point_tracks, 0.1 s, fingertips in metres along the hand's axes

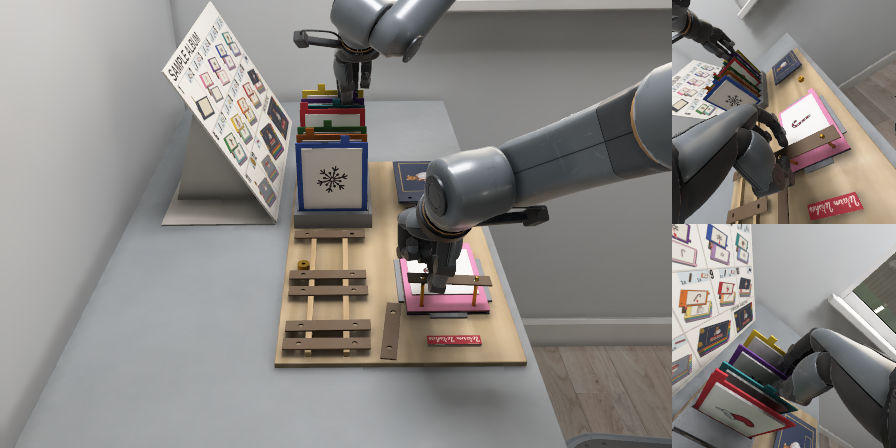R 20 -213 1159, 0 80 60, 0 -60 80, 9, tips 17 34 123, 25 59 125, 6 60 124, -13 40 67. L 122 71 872, -5 85 53, 18 53 -83, 6, tips 17 -30 108, 25 -60 109, 6 -45 64, -14 -43 57. Base. Camera 582, -1 -85 -53
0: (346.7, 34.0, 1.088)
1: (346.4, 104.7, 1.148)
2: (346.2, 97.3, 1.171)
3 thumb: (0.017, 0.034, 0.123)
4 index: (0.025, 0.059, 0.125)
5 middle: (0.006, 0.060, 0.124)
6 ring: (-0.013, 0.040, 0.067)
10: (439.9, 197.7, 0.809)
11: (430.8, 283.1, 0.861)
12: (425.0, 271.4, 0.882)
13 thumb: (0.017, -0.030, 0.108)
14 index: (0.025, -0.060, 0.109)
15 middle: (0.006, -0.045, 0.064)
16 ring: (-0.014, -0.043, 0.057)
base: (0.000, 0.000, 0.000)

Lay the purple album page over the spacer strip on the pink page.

0: (346.4, 35.1, 1.087)
1: (346.1, 104.5, 1.151)
2: (345.9, 99.3, 1.167)
3 thumb: (0.017, 0.039, 0.124)
4 index: (0.024, 0.053, 0.124)
5 middle: (0.006, 0.055, 0.124)
6 ring: (-0.013, 0.040, 0.066)
10: (440.1, 199.4, 0.807)
11: (430.3, 283.5, 0.862)
12: (425.8, 274.4, 0.879)
13 thumb: (0.019, -0.042, 0.103)
14 index: (0.024, -0.049, 0.103)
16 ring: (-0.013, -0.043, 0.056)
